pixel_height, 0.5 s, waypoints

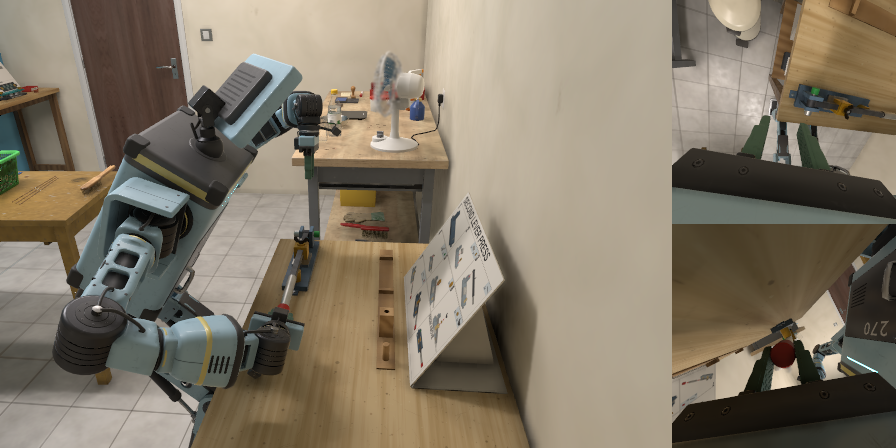R -134 679 934, 0 31 95, -96 -26 8, 29. L -89 522 1462, -2 98 -19, -9 -19 -98, 39. Base. Camera 732, 0 43 90, 100 1 0

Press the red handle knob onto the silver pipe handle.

R279316053501500500491 L309173210500500500500 B500500501
